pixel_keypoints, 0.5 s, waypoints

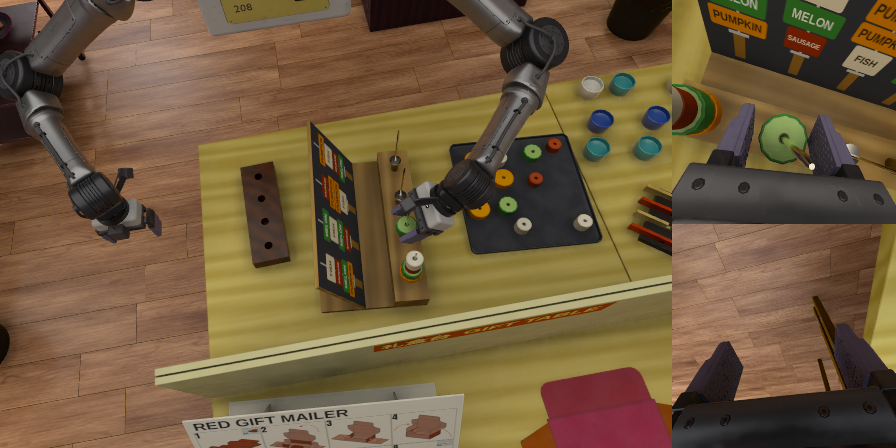R -466 15 1074, 5 41 91, 99 -16 1, 94. L 148 2 994, -61 45 66, -20 -89 41, 56. Base. Camera 1047, -5 -41 -91

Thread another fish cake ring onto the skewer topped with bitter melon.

R274474500 L695434519643469507658503514 B500500500
